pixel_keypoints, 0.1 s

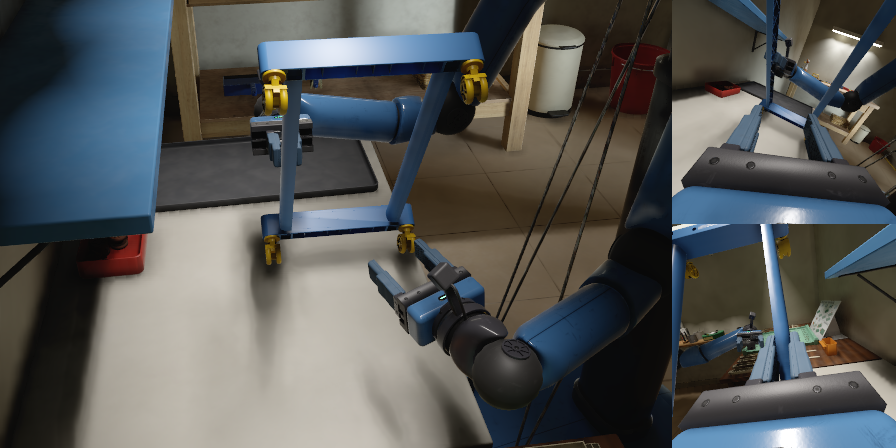R -71 -101 1084, 15 41 -90, -99 8 -13, 19. L 83 50 969, -46 -51 73, 88 -39 29, 60. Base. Camera 801, 0 -83 -56

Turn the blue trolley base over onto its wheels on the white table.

R433352495446414508432416510 L607641432567580457519628444 B500500500
